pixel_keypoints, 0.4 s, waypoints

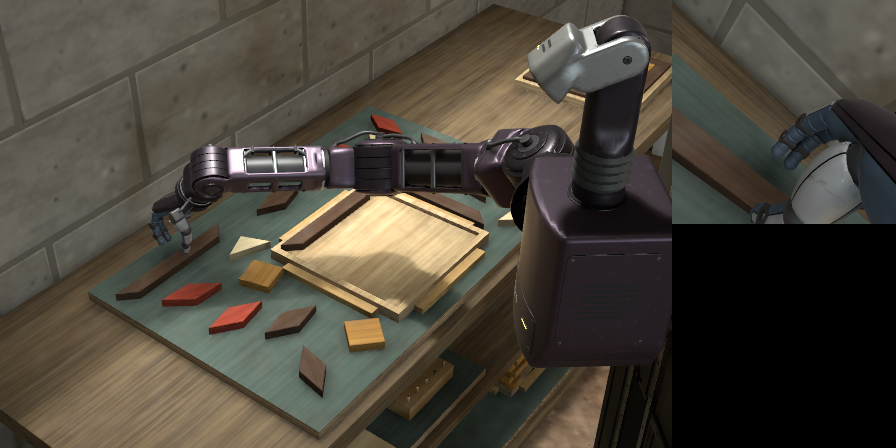R -273 31 1698, 2 81 59, -79 -35 51, 37, tips 13 15 104, 20 64 105, 5 64 106, -8 34 56, -18 33 50. Base. Camera 1924, -1 -80 -60

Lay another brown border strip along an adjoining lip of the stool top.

R328442501349539500323520501t500500500i500500500m500500500r500500499l500500500 B500500500
